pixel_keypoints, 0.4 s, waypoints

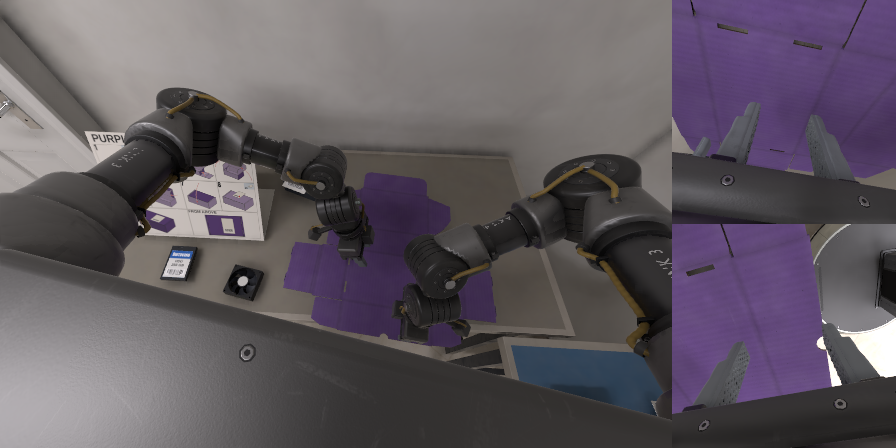R 163 228 667, -1 45 90, -18 88 -44, 71. L 72 76 721, 33 53 78, 20 -85 49, 46. Base. Camera 1550, 0 -50 -86

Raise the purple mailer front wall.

R578645511567625509565685512 L545528560558545545556573552 B500500500
